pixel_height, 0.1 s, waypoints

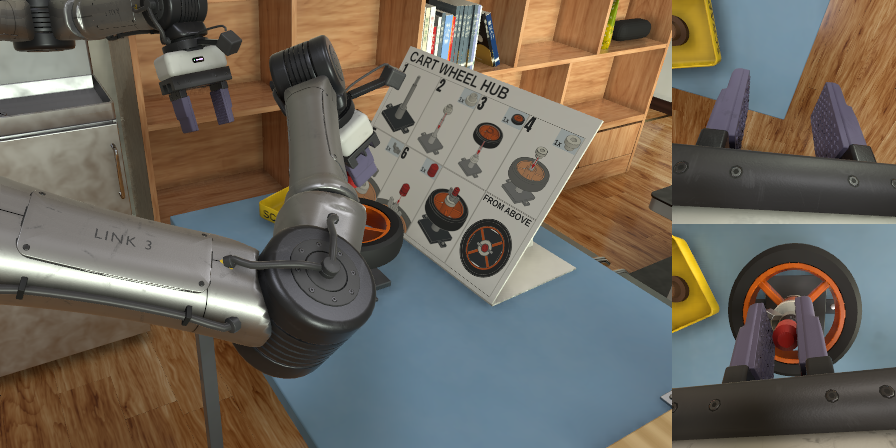R 42 369 760, 39 86 32, 62 0 -78, 20. L -185 346 863, 27 91 -31, -77 1 -64, 50. Base. Camera 556, 2 52 85, 100 -4 0

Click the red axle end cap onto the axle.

R355167188500500500480 L198117210497492498500 B499500500
